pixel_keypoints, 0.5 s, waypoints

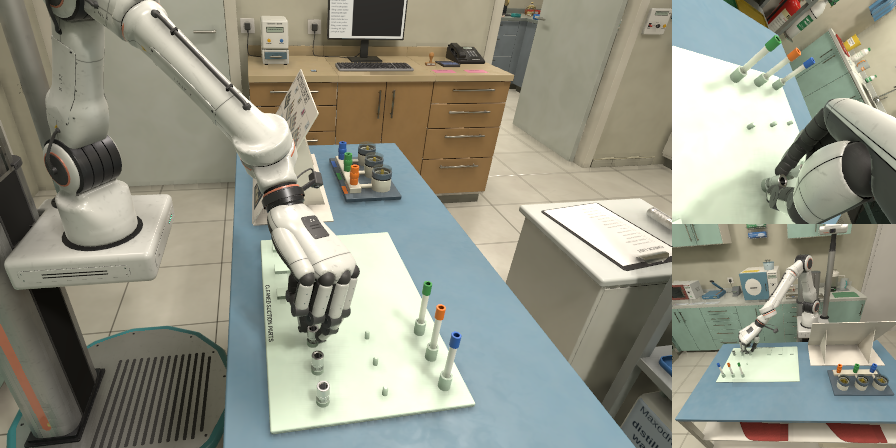R -35 162 691, -16 94 29, 76 31 -57, 1, tips 22 50 176, 22 84 178, 9 62 100, -14 57 89, -30 56 80. Base. Camera 541, 4 -85 -52

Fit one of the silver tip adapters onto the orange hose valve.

R490518471473623471481630475t501512497i501490497m500500491r500502492l499503493 B500500500
